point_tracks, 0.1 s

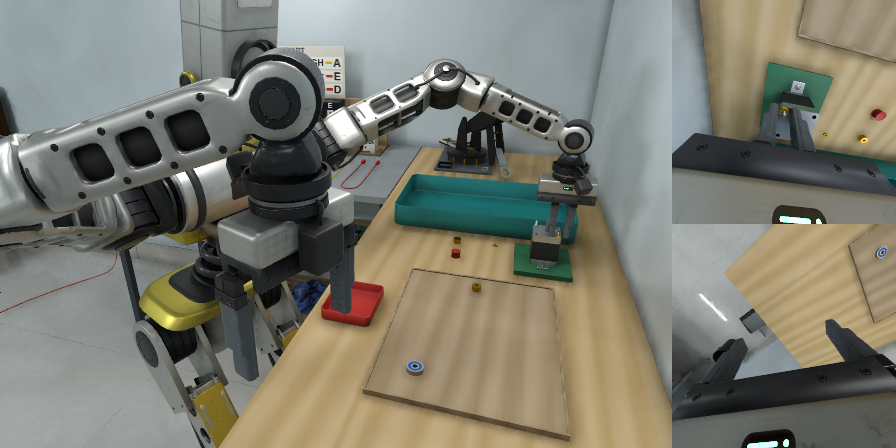R -35 95 443, 3 91 42, 66 -33 68, 110. L 486 15 1062, 3 91 42, -94 -12 32, 18. Base. Camera 1369, -3 -91 -42
0: (288.2, 205.5, 0.393)
1: (240.5, 365.3, 0.399)
2: (343.1, 296.5, 0.487)
10: (567.5, 177.7, 1.012)
11: (548.8, 228.9, 1.068)
12: (567.7, 231.0, 1.056)
base: (0.000, 0.000, 0.000)

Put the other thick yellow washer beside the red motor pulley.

0: (288.5, 205.3, 0.393)
1: (240.8, 365.0, 0.399)
2: (343.3, 296.4, 0.487)
10: (567.5, 177.7, 1.012)
11: (553.2, 229.4, 1.065)
12: (563.2, 230.5, 1.059)
